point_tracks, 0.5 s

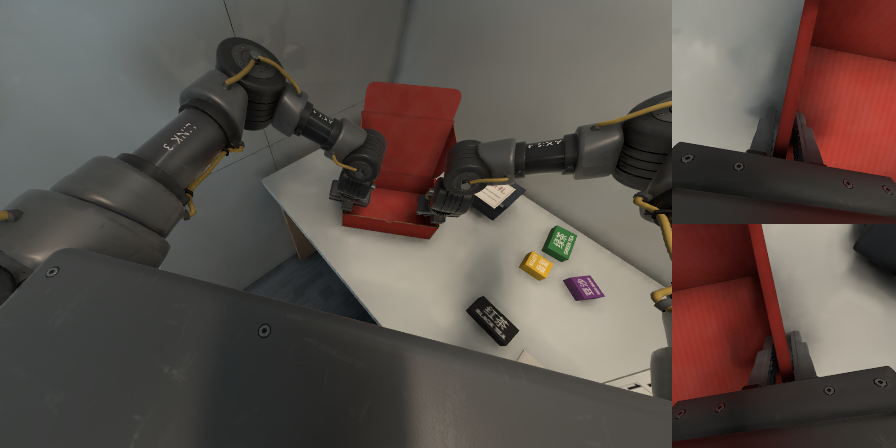R 295 -35 696, 20 13 97, 97 8 -21, 17. L 34 -71 724, -5 13 99, 97 22 2, 20. Base. Camera 607, 0 -51 -86
0: (439.8, 203.3, 0.580)
1: (423.5, 211.3, 0.700)
2: (436.3, 212.2, 0.692)
10: (350.0, 190.6, 0.605)
11: (351.7, 202.3, 0.724)
12: (339.6, 199.5, 0.723)
base: (0.000, 0.000, 0.000)

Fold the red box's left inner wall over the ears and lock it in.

0: (439.8, 201.7, 0.581)
1: (419.5, 208.7, 0.705)
2: (440.1, 210.0, 0.692)
10: (351.1, 189.5, 0.602)
11: (356.2, 199.9, 0.723)
12: (338.0, 195.8, 0.721)
